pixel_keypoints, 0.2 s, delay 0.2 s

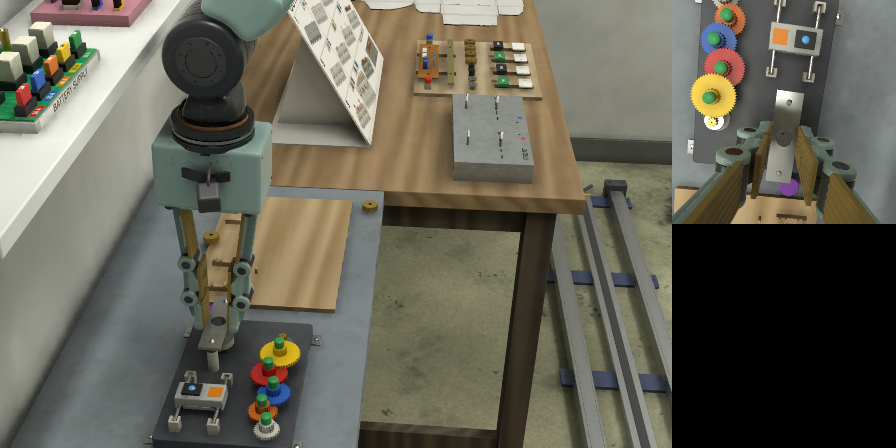R -144 103 1119, -5 84 53, -99 -10 6, 27. Base. Camera 759, 0 -85 -53

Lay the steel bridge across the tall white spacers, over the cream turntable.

R381509504399634504366629503 B500500500
